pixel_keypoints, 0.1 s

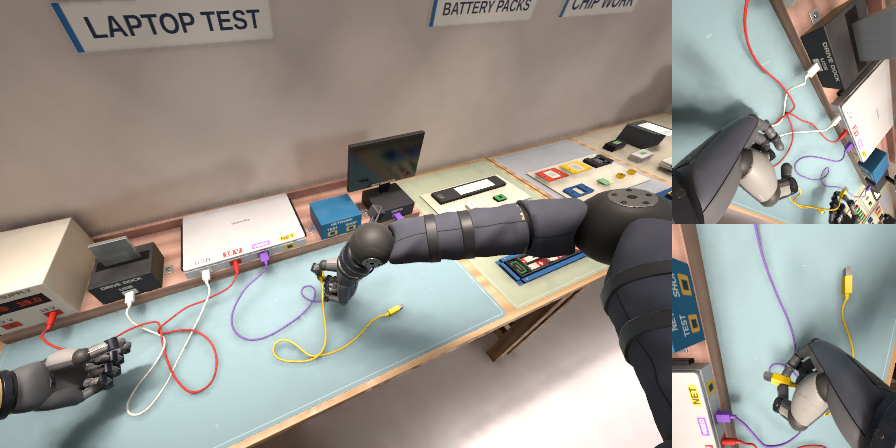R -43 121 614, -81 14 57, 50 68 53, 2, tips 17 34 106, 18 56 109, 7 45 63, -10 43 56, -22 41 51. L -354 206 468, 83 -24 51, 35 -49 -80, 11, tips 18 -29 106, 17 -65 107, 6 -44 74, -10 -40 66, -21 -39 59. Base. Camera 1404, 0 -72 -69

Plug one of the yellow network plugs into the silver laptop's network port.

R518572550469570522472576518t501509495i502489494m500500500r500500500l500500500 L200731501294674496298677505t500501500i500500500m500500500r500500500l501500499
